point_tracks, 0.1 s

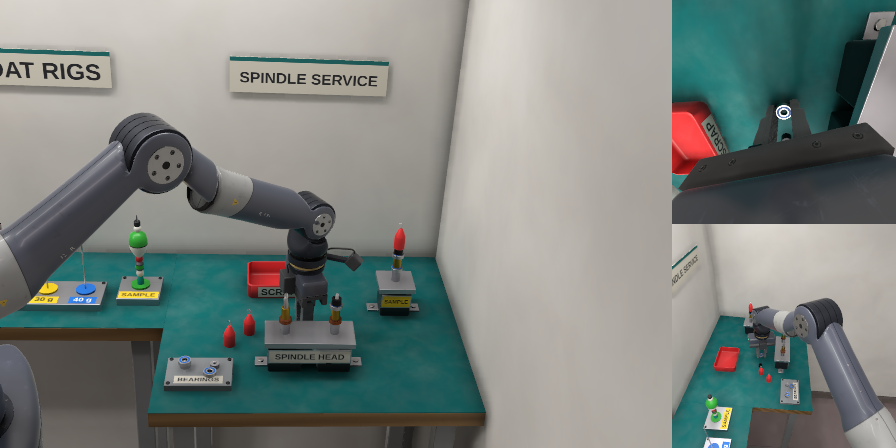R -60 182 1562, -7 88 47, 32 47 -83, 20. Base. Camera 921, 6 -88 -48
0: (305.6, 266.3, 1.505)
1: (299.1, 316.3, 1.578)
2: (305.4, 328.6, 1.545)
base: (0.000, 0.000, 0.000)

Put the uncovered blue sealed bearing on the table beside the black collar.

0: (305.7, 268.4, 1.507)
1: (300.0, 319.8, 1.576)
2: (304.7, 328.9, 1.551)
